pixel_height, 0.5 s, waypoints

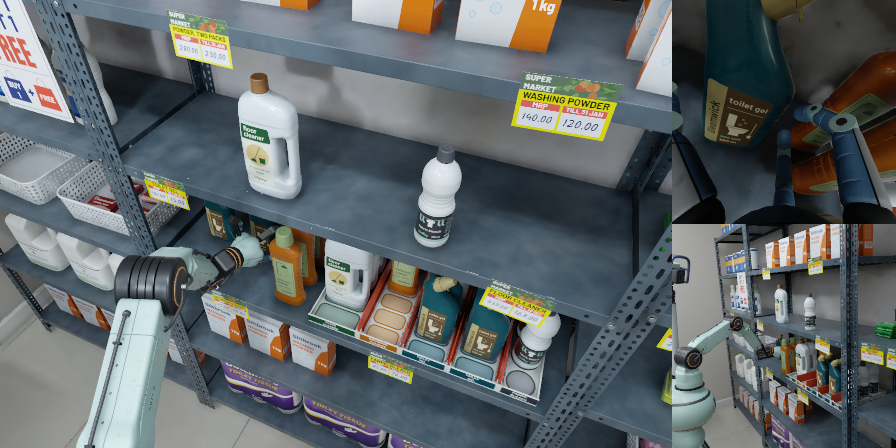R -179 965 970, 55 26 79, 82 0 -57, 88, tips 0 -114 125, 18 11 147, -18 11 147. Base. Camera 1071, 0 69 72, 100 0 0

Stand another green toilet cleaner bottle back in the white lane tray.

R278228106500500500501t500498498i500500500m500500500
